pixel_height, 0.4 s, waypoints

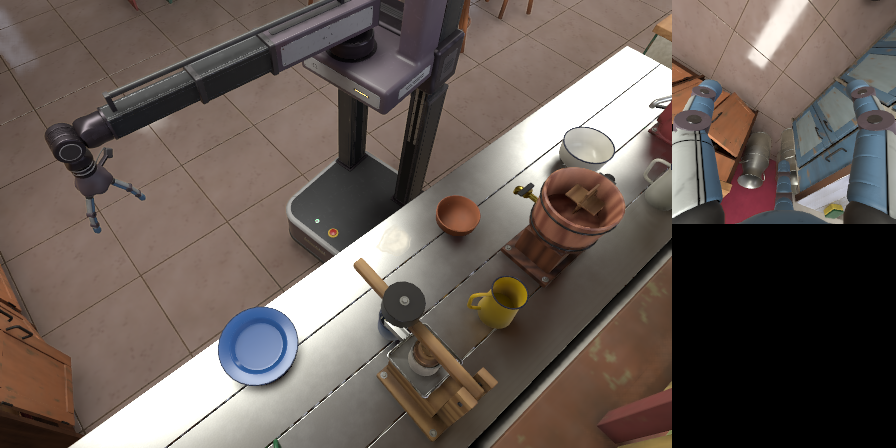R -631 1022 717, 0 100 0, 75 0 -67, 142, tips 0 -82 147, 71 41 147, -71 41 147. Camera 1186, -1 84 54, 100 1 0

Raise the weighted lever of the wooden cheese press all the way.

R117204165497501501500
